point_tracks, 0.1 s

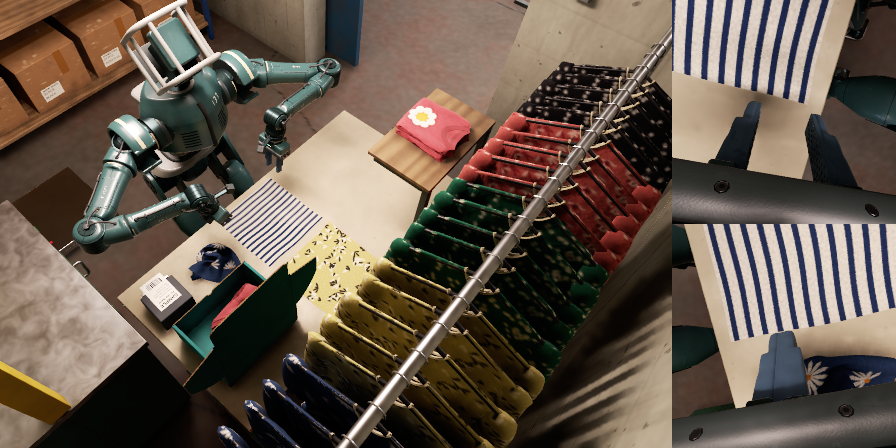R -366 -17 1648, 21 30 93, 75 56 -35, 0. L -225 -212 1785, -12 65 75, -76 -55 36, 40. Base. Camera 1501, 3 -54 -84
0: (209.4, 205.8, 1.536)
1: (223.4, 216.1, 1.651)
2: (227.4, 219.5, 1.644)
10: (273.6, 138.5, 1.696)
11: (267.0, 160.2, 1.796)
12: (278.8, 168.6, 1.775)
base: (0.000, 0.000, 0.000)

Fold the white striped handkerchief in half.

0: (209.5, 204.9, 1.545)
1: (219.3, 213.0, 1.666)
2: (230.5, 222.3, 1.647)
10: (272.9, 140.0, 1.699)
11: (267.1, 161.6, 1.800)
12: (278.1, 169.4, 1.780)
